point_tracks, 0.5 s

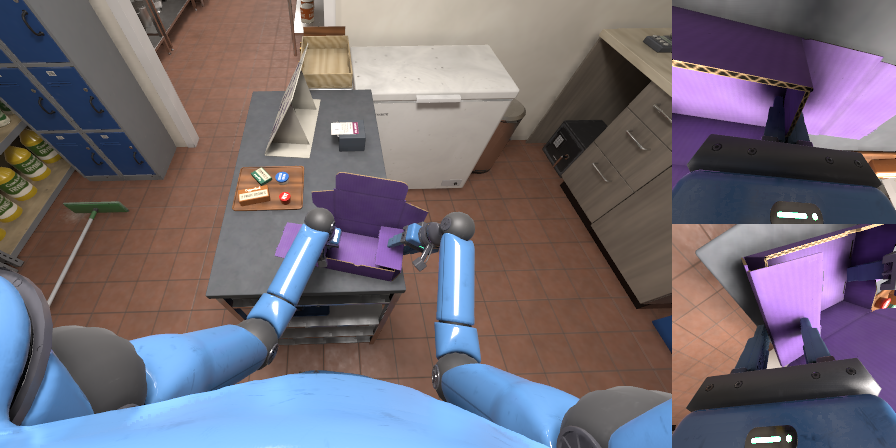R 191 68 853, -42 26 87, -86 -42 -29, 46. L -29 67 934, 6 32 95, -98 -17 12, 7. Base. Camera 837, 0 -55 -83
0: (425.6, 236.6, 0.749)
1: (406.4, 249.6, 0.863)
2: (389.2, 241.1, 0.844)
10: (322.8, 232.7, 0.820)
11: (322.5, 242.4, 0.935)
12: (330.2, 243.8, 0.932)
base: (0.000, 0.000, 0.000)

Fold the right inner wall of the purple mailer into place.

0: (407.7, 233.4, 0.757)
1: (400.5, 248.7, 0.870)
2: (380.9, 242.4, 0.864)
10: (322.5, 234.0, 0.829)
11: (323.1, 243.8, 0.944)
12: (329.1, 244.9, 0.941)
